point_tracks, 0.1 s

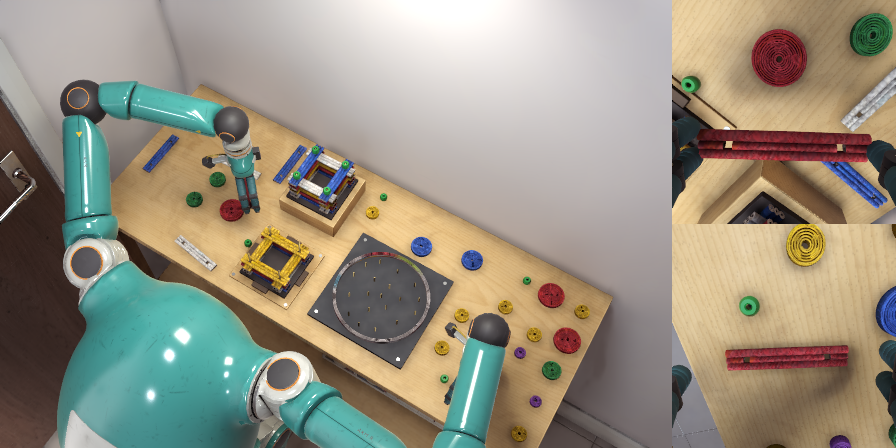R 278 305 1587, 2 47 88, 67 -66 34, 126, tips 0 -74 145, 12 73 146, -12 73 146. L -200 -93 1774, 5 47 88, -14 -87 47, 115, tips 0 67 146, 12 -65 146, -12 -65 147. Base. Camera 1612, -2 -48 -88
0: (478.9, 352.8, 1.482)
1: (448.3, 397.9, 1.563)
2: (491.9, 346.3, 1.612)
3: (0.000, -0.074, 0.145)
4: (0.012, 0.073, 0.146)
5: (-0.012, 0.073, 0.146)
10: (239.5, 154.0, 1.668)
11: (245.3, 158.2, 1.806)
12: (250.5, 207.9, 1.742)
13: (0.000, 0.067, 0.146)
14: (0.012, -0.065, 0.146)
15: (-0.012, -0.065, 0.147)
base: (0.000, 0.000, 0.000)

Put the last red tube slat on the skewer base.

0: (479.0, 352.9, 1.482)
1: (448.3, 398.0, 1.563)
2: (491.9, 346.4, 1.612)
3: (0.000, -0.075, 0.145)
4: (0.012, 0.073, 0.147)
10: (240.5, 169.2, 1.634)
11: (253.1, 175.7, 1.768)
12: (244.4, 221.4, 1.711)
13: (0.000, 0.057, 0.148)
14: (0.012, -0.057, 0.148)
15: (-0.012, -0.057, 0.148)
